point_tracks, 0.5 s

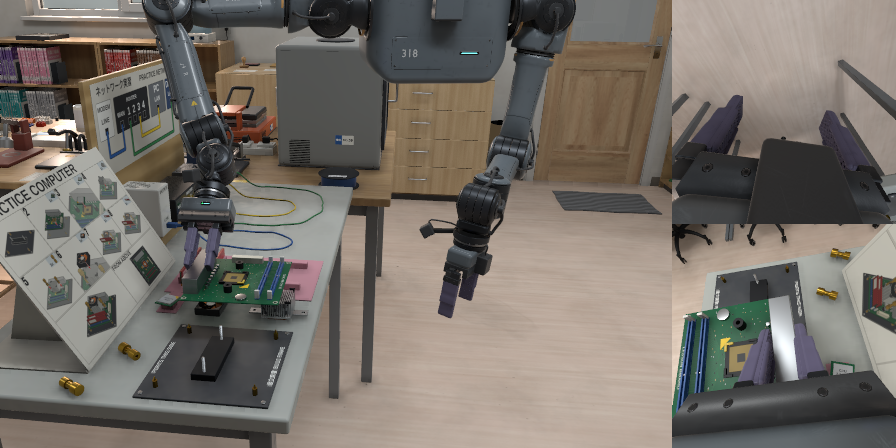R -247 69 1067, -6 89 -46, -100 -4 5, 26. L 243 156 1189, -13 93 35, -55 22 -80, 94. Base. Camera 1360, 1 -93 -37
0: (208.7, 203.3, 1.122)
1: (210.9, 261.7, 1.066)
2: (185.6, 260.6, 1.069)
10: (467.9, 245.7, 1.147)
11: (444.0, 309.9, 1.143)
12: (466.1, 291.4, 1.234)
base: (0.000, 0.000, 0.000)

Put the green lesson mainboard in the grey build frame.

0: (208.0, 203.1, 1.119)
1: (201.1, 261.4, 1.063)
2: (190.3, 260.8, 1.065)
10: (467.8, 245.7, 1.147)
11: (443.9, 309.9, 1.142)
12: (466.0, 291.5, 1.234)
